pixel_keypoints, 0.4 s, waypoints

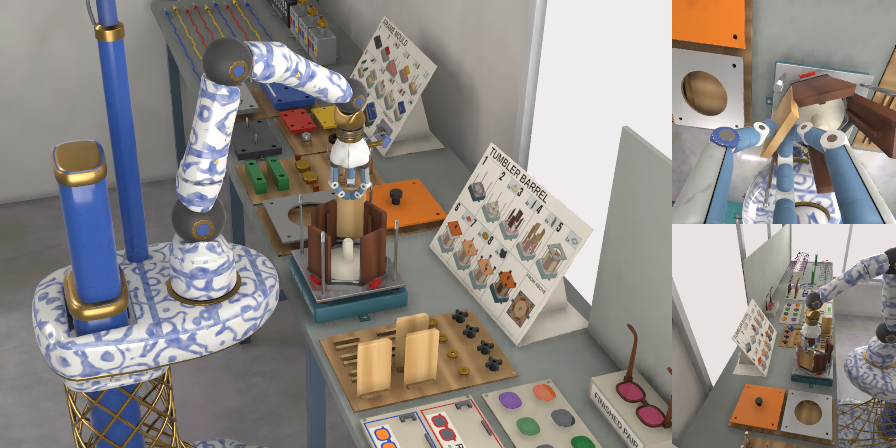R 32 -70 2270, 1 82 58, -9 57 -81, 6, tips 0 -17 147, 7 5 144, -6 5 144. Base. Camera 1349, 0 -85 -53

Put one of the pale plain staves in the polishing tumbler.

R513400505513463503512470505t500514493i492491494m508489493 B500500500
